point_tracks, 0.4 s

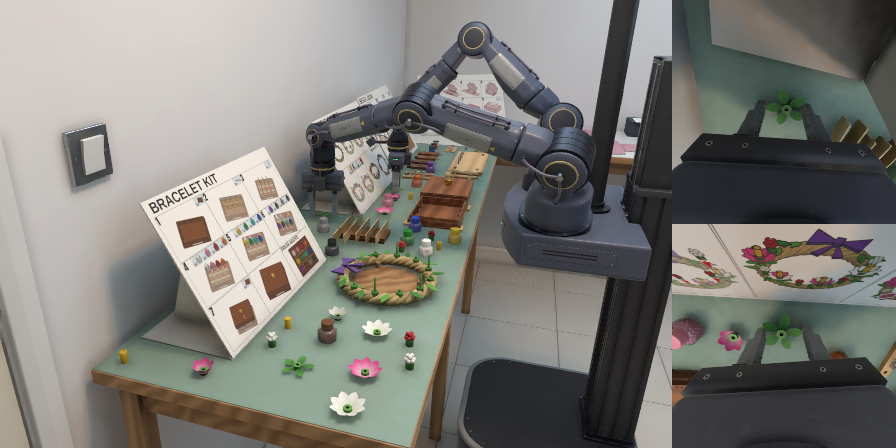R 196 -121 1750, 0 93 36, 19 -36 91, 51. L -35 -33 1527, 1 93 36, 98 7 -19, 51. Base. Camera 549, -1 -93 -36
0: (396.5, 149.6, 1.707)
1: (394.2, 189.1, 1.718)
2: (396.1, 182.7, 1.783)
10: (321.8, 170.6, 1.483)
11: (334.8, 212.3, 1.520)
12: (310.3, 210.7, 1.534)
base: (0.000, 0.000, 0.000)

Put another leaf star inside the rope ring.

0: (403.4, 129.4, 1.656)
1: (400.7, 170.1, 1.668)
2: (402.8, 164.4, 1.731)
10: (330.5, 146.8, 1.447)
11: (343.4, 189.8, 1.486)
12: (318.4, 188.9, 1.496)
